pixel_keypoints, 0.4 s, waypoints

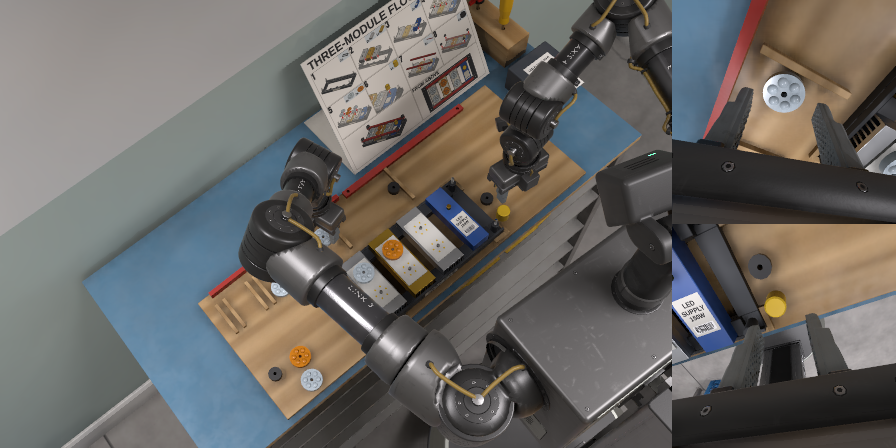R 362 -69 1541, 9 43 90, 85 -51 16, 41. L -31 12 1605, 8 44 90, 81 49 -32, 57. Base. Camera 1499, -9 -43 -90

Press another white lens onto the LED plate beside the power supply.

R681405500 L480474508500525508471498507 B500500500
